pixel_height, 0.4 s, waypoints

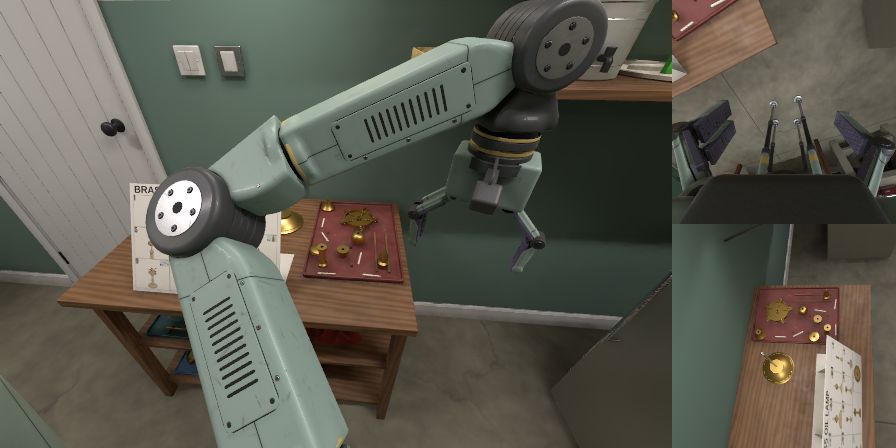R 179 262 291, 0 100 0, 87 0 -50, 120. Base. Camera 614, 0 59 81, 100 0 0

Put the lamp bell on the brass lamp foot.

R461251352 B537504535
